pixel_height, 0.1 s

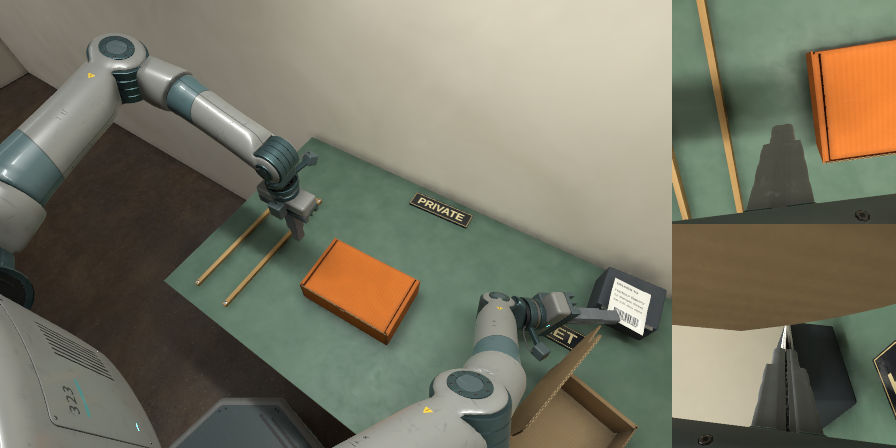R 512 851 321, 98 21 1, -21 98 0, 0. L -165 787 534, 0 100 0, 83 0 -55, 0. Base. Camera 946, -7 81 58, 100 9 0

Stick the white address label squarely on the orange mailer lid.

R610311124500500500500 L297233159500500500501 B500500500
